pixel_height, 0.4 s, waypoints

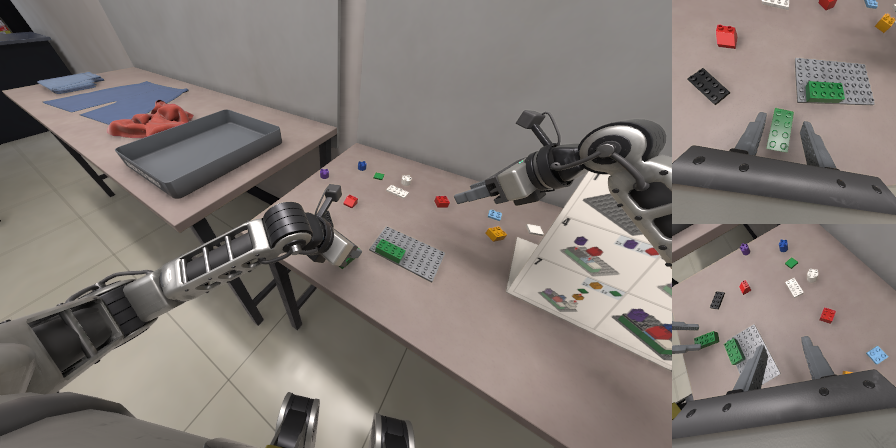R 282 299 381, -37 76 53, 82 0 58, 48. L 25 407 326, 47 76 45, 69 0 -72, 48. Base. Camera 457, 0 72 70, 100 0 0

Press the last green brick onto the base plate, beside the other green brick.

R469192158 L346252023 B500500500
